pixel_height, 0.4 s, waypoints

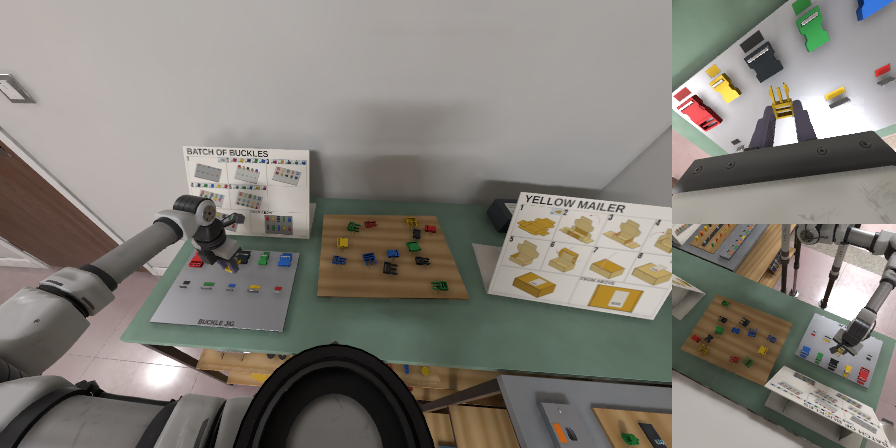R -312 564 360, 0 100 -1, 93 0 -36, 25. Base. Camera 624, 0 73 69, 100 0 0

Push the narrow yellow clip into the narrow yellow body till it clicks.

R209270042501467501475
